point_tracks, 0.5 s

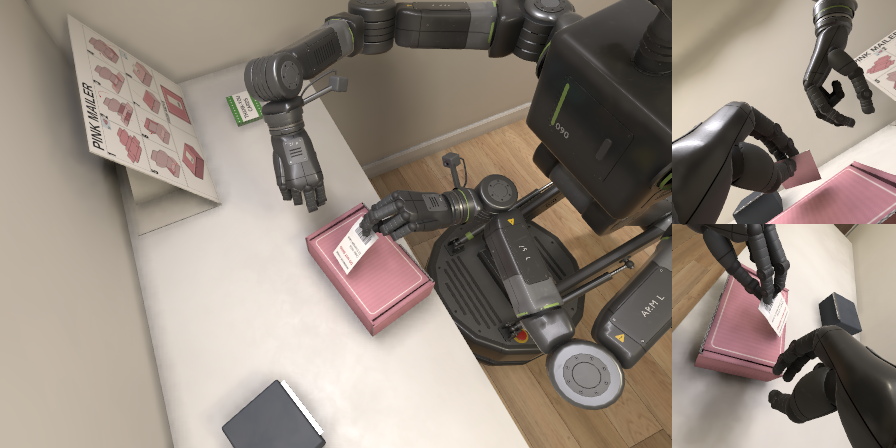R -45 -55 780, 4 47 88, 30 83 -46, 17, tips 15 31 124, 23 62 125, 6 62 126, -10 40 66, -22 39 60. L 58 7 733, -79 48 38, 55 29 78, 0, tips 15 -40 123, 24 -50 125, 7 -52 124, -10 -43 56, -22 -42 51. Base. Camera 781, -5 -50 -86
0: (304.4, 154.3, 0.674)
1: (308.3, 186.1, 0.788)
2: (313.6, 201.8, 0.771)
3: (0.015, 0.031, 0.124)
4: (0.023, 0.062, 0.125)
5: (0.006, 0.062, 0.126)
6: (-0.010, 0.040, 0.066)
7: (-0.022, 0.039, 0.060)
10: (427.4, 192.5, 0.687)
11: (370.6, 228.6, 0.741)
12: (365.0, 225.4, 0.725)
13: (0.015, -0.040, 0.123)
14: (0.024, -0.050, 0.125)
15: (0.007, -0.052, 0.124)
16: (-0.010, -0.043, 0.056)
17: (-0.022, -0.042, 0.051)
base: (0.000, 0.000, 0.000)

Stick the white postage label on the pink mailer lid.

0: (309.8, 163.9, 0.669)
1: (312.9, 194.5, 0.783)
2: (318.4, 210.3, 0.766)
3: (0.015, 0.030, 0.125)
4: (0.023, 0.063, 0.125)
5: (0.006, 0.063, 0.125)
7: (-0.021, 0.039, 0.060)
10: (425.8, 198.1, 0.707)
11: (370.2, 232.3, 0.761)
12: (364.8, 229.2, 0.745)
13: (0.016, -0.047, 0.120)
14: (0.022, -0.045, 0.123)
15: (0.006, -0.049, 0.123)
17: (-0.021, -0.041, 0.051)
